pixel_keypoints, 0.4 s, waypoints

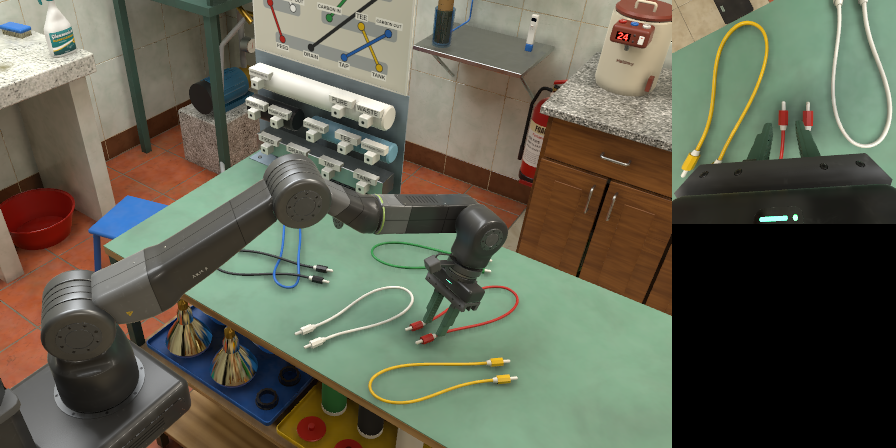R 202 203 1290, -33 86 40, -53 -52 67, 32. Base. Camera 979, 2 -80 -60

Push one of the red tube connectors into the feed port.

R618588507602671507586647507 B500500500
